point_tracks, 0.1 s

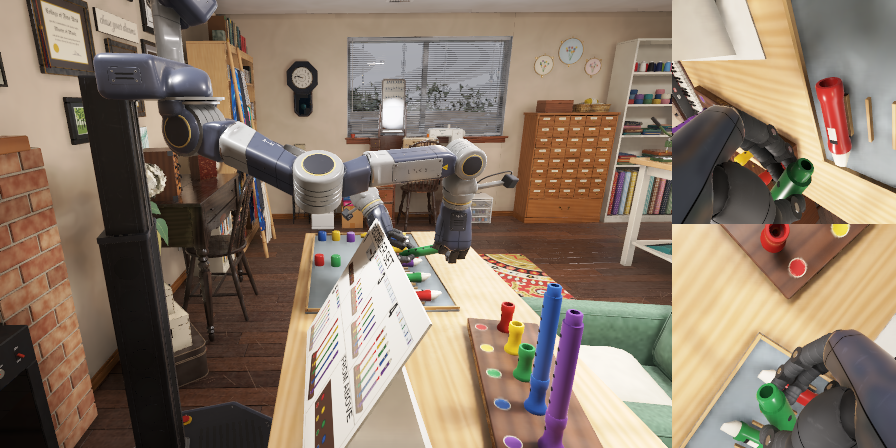R 274 52 963, 3 37 93, -3 93 -37, 26, tips 15 24 124, 24 66 125, 6 64 126, -10 40 66, -21 39 60. L 185 72 1029, 87 48 13, 30 -71 64, 17, tips 15 -31 124, 24 -62 125, 7 -63 125, -10 -43 56, -22 -42 51. Base. Camera 496, -1 -96 -29
0: (464.1, 226.7, 0.851)
1: (449.7, 235.8, 0.971)
2: (451.1, 254.1, 0.955)
3: (0.015, 0.024, 0.124)
4: (0.024, 0.066, 0.125)
5: (0.006, 0.064, 0.126)
6: (-0.010, 0.040, 0.066)
7: (-0.021, 0.039, 0.060)
10: (367.5, 228.7, 1.014)
11: (409.3, 246.1, 1.041)
12: (406.6, 257.1, 1.018)
13: (0.015, -0.031, 0.124)
14: (0.024, -0.062, 0.125)
15: (0.007, -0.063, 0.125)
16: (-0.010, -0.043, 0.056)
17: (-0.022, -0.042, 0.051)
base: (0.000, 0.000, 0.000)

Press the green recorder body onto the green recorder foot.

0: (464.1, 226.6, 0.852)
1: (449.9, 237.4, 0.970)
2: (451.0, 252.3, 0.956)
3: (0.015, 0.029, 0.124)
4: (0.024, 0.061, 0.125)
5: (0.006, 0.060, 0.126)
10: (367.4, 228.7, 1.014)
11: (408.7, 248.2, 1.037)
12: (407.1, 254.9, 1.022)
13: (0.018, -0.059, 0.112)
14: (0.022, -0.048, 0.120)
15: (0.006, -0.049, 0.119)
17: (-0.021, -0.041, 0.052)
